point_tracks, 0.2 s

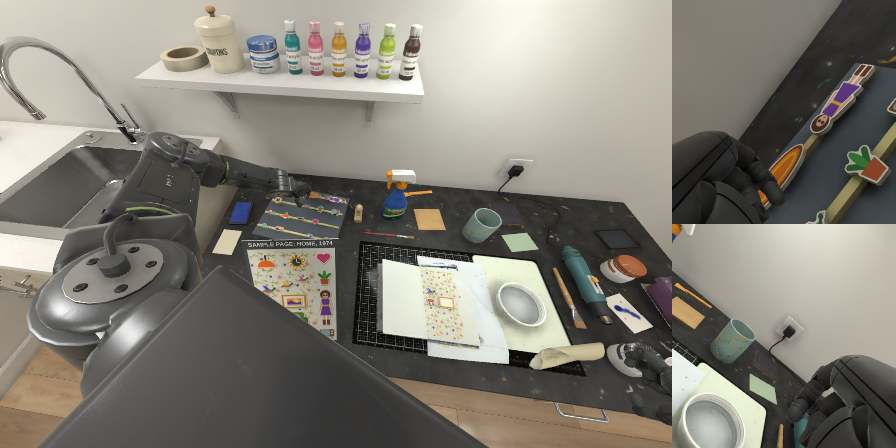R 493 262 380, 7 32 94, 24 -92 30, 22, tips 14 15 90, 14 63 92, 6 37 62, -8 34 55, -18 33 50. L -121 -86 866, 0 58 81, -46 72 -52, 12, tips 14 -23 91, 14 -56 92, 5 -37 62, -8 -34 56, -18 -33 50. Base. Head 31 54. Camera 696, 0 -58 -81
0: (742.2, 410.5, 0.267)
1: (627.8, 391.5, 0.374)
2: (624.2, 363.5, 0.386)
3: (0.014, 0.015, 0.090)
4: (0.014, 0.063, 0.092)
5: (0.006, 0.037, 0.062)
6: (-0.008, 0.034, 0.055)
7: (-0.018, 0.033, 0.050)
10: (299.7, 177.6, 0.769)
11: (301.5, 203.6, 0.858)
12: (305.9, 198.1, 0.874)
13: (0.014, -0.023, 0.091)
14: (0.014, -0.056, 0.092)
15: (0.005, -0.037, 0.062)
16: (-0.008, -0.034, 0.056)
17: (-0.018, -0.033, 0.050)
base: (0.000, 0.000, 0.000)
head: (0.549, 0.950)

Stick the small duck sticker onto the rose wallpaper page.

0: (742.1, 410.7, 0.267)
1: (627.7, 391.7, 0.374)
2: (624.1, 363.4, 0.386)
10: (300.3, 183.2, 0.790)
11: (302.1, 207.9, 0.879)
12: (306.3, 202.5, 0.895)
13: (0.014, -0.022, 0.091)
14: (0.014, -0.057, 0.092)
17: (-0.017, -0.033, 0.050)
base: (0.000, 0.000, 0.001)
head: (0.548, 0.949)
